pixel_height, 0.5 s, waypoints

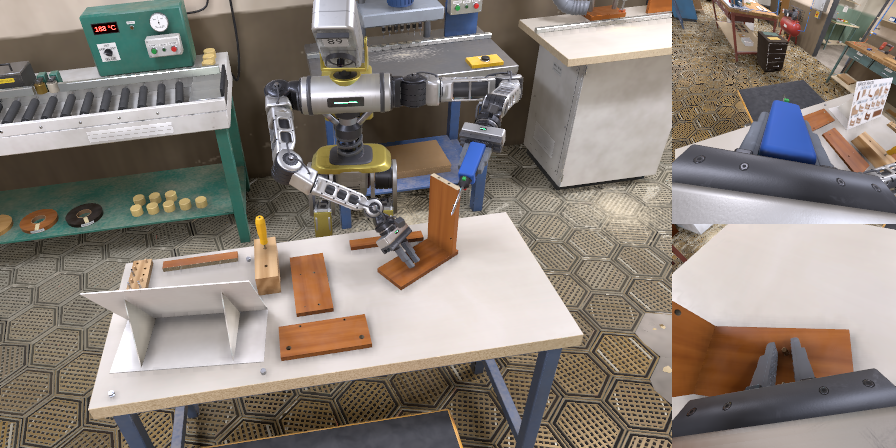R 160 1155 1270, 56 71 -43, -61 0 -79, 20. L 300 789 1224, -43 41 -80, -88 -1 47, 42. Base. Camera 1194, -4 62 79, 100 7 0

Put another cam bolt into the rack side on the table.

R391252078503512502500 L470165406500500500490 B500500500
